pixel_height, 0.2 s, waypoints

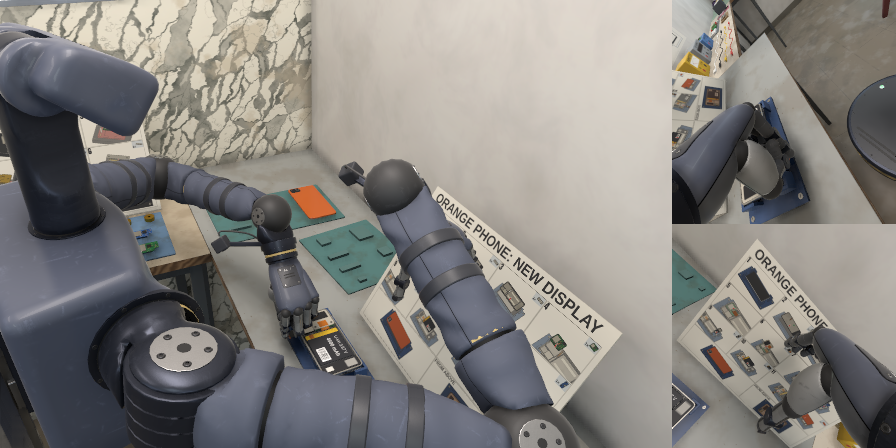R 148 512 648, 0 100 0, 78 0 63, 96, tips 15 -12 123, 21 106 124, 4 106 125, -13 107 122, -28 104 102. L -75 715 735, 0 100 -1, -42 0 91, 0, tips 21 -44 80, 18 -45 124, 6 -43 74, -10 -40 66, -22 -39 60. Base. Camera 749, 1 54 84, 100 -2 0

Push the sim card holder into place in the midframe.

R425277237 L291330034500500500500t500500500i499498501m500500501r500500500l500500501 B500500500
